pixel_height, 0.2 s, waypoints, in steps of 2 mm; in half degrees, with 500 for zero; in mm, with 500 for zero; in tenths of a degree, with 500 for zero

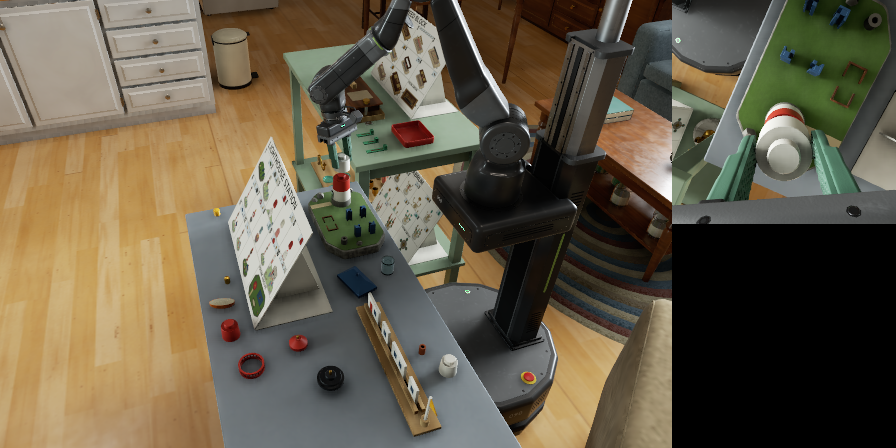R 11 822 1283, 14 98 -14, -67 -1 -74, 44. Base. Camera 1739, 0 63 77, 100 1 0

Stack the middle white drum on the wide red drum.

R340162453501500500496 B500500500
